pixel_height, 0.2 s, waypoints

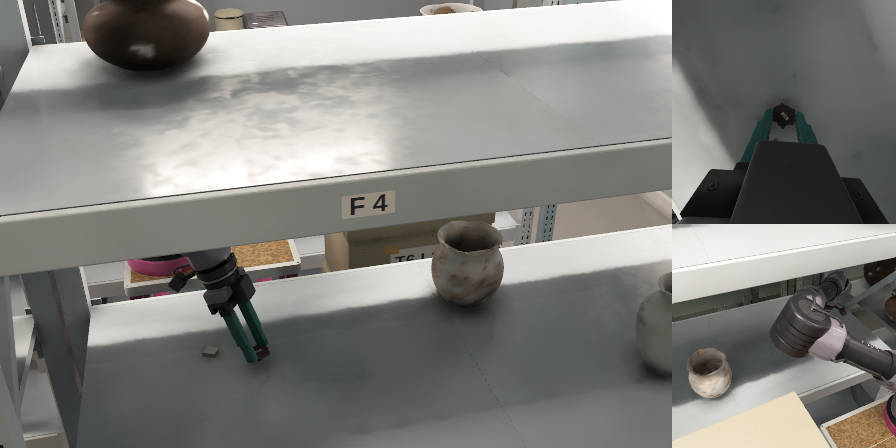R -151 793 968, 33 94 -11, -32 0 -95, 32. Camera 830, -1 50 87, 100 2 0

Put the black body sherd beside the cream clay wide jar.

R254345041500500500497
